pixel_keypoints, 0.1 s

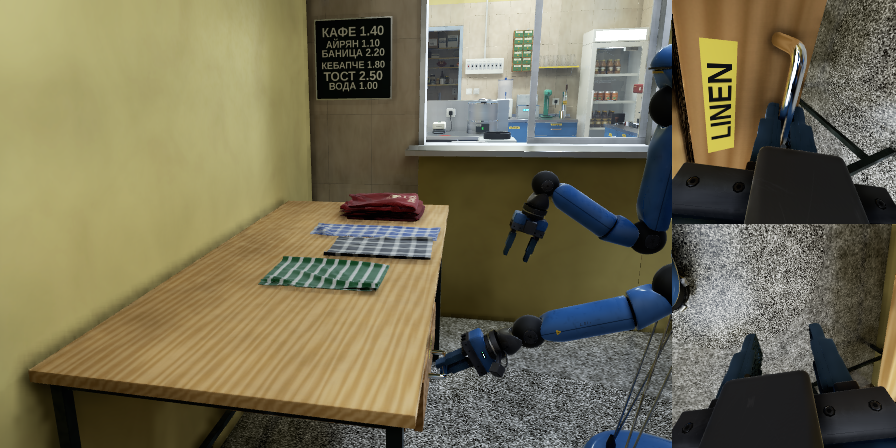R 538 89 1628, -28 91 29, -93 -33 14, 50. L 261 348 1329, -83 45 32, 50 86 10, 12. Base. Camera 1359, -2 -97 -25

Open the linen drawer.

R694488500690549500667537500 L659684496615717496612707497 B500500500
